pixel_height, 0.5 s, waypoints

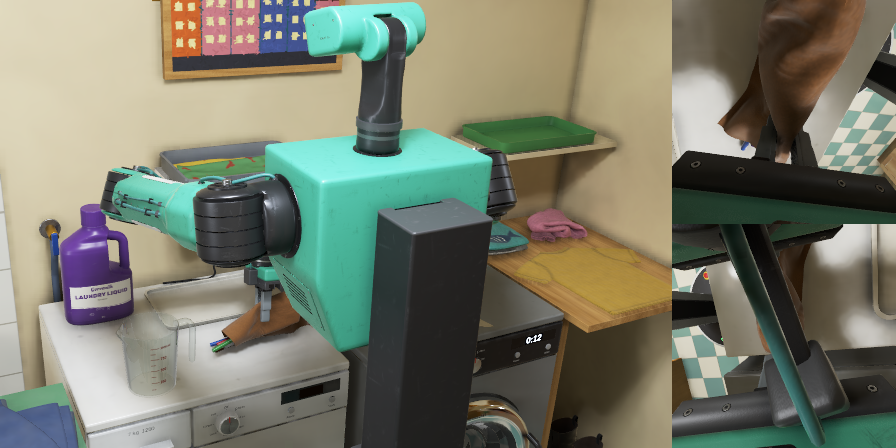R -30 878 1725, -13 96 -26, -49 17 86, 4. L -127 910 1656, 0 97 -23, 50 -20 -84, 15. Base. Camera 991, 2 38 93, 100 -5 0

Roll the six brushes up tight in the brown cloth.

R308297097490500518501 L264312088490499517498 B500500500
